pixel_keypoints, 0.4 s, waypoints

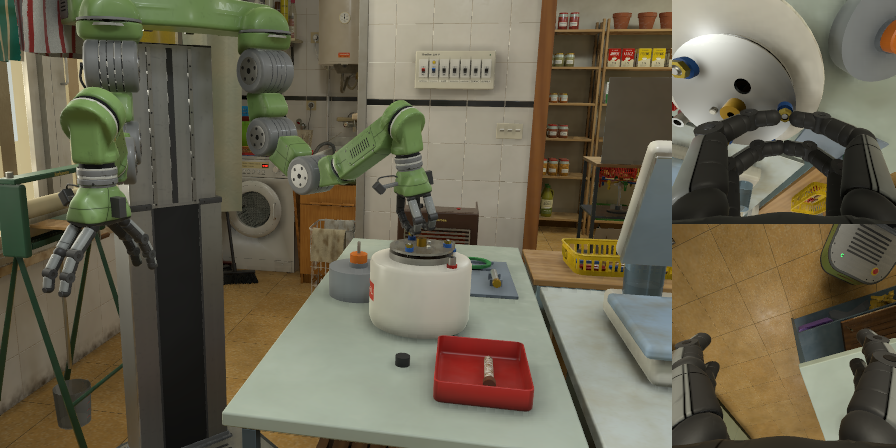R -374 85 982, -2 98 21, 49 -17 86, 126, tips 19 -86 139, 18 86 140, -18 86 139, -18 -86 139. L 188 19 1382, 17 95 25, -27 -20 94, 8, tips 18 12 130, 18 -11 131, -18 -6 130, -18 6 130. Base. Camera 503, 1 -98 -21

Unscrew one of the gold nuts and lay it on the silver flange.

R264468500t500500500i500500500m500500499r500500500 L576433498572506502581508515t500497498i500508496m500504498r500496498 B500500500
